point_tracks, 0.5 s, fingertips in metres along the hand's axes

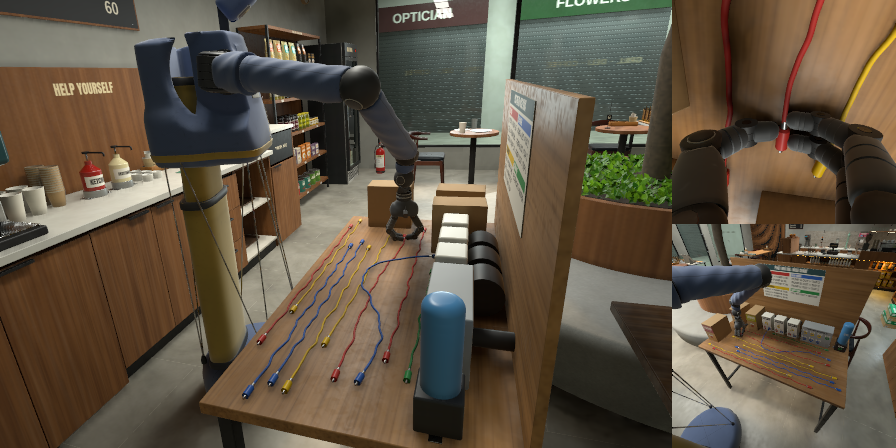R 280 64 1674, 7 92 39, -99 1 15, 8, tips 0 -17 157, 15 12 158, -15 15 160. Base. Camera 637, -5 -94 -34
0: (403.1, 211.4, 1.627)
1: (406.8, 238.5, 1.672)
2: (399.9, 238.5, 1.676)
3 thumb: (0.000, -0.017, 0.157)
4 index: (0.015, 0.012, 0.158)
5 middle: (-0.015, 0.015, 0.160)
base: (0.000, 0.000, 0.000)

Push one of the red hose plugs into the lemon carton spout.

0: (403.2, 209.9, 1.624)
1: (405.9, 237.1, 1.670)
2: (401.0, 237.1, 1.673)
3 thumb: (0.000, -0.007, 0.153)
4 index: (0.015, 0.004, 0.156)
5 middle: (-0.015, 0.006, 0.156)
